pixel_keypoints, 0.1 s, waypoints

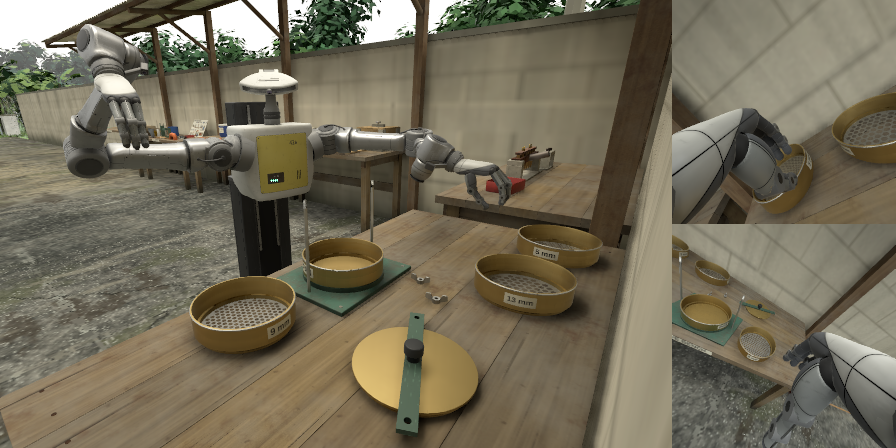R -460 -192 818, 2 95 32, 62 24 -75, 104, tips 9 -10 133, 25 112 135, 7 113 135, -11 113 131. L 439 -60 997, 38 92 4, -72 27 64, 28, tips 15 -29 134, 25 -73 135, 7 -73 135, -11 -73 131. Base. Camera 424, -2 -95 -32

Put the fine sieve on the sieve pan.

R289290500 L663427512672488514686481524t500499500i500500501m500501500 B499501499
